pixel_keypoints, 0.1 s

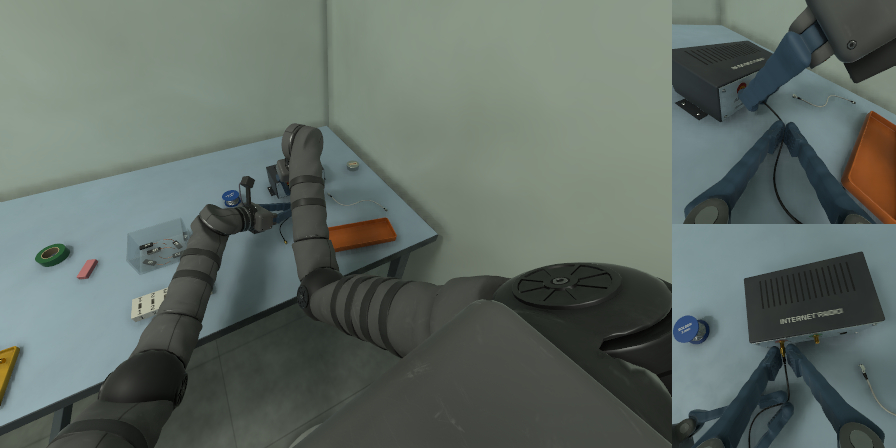R -141 -111 835, -27 28 92, 89 -29 35, 8. L -126 -50 805, 62 -21 76, 77 36 -53, 0. Camera 577, 0 -69 -73

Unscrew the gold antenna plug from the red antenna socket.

R459420500449449498460443502 L425485500461477497454473503
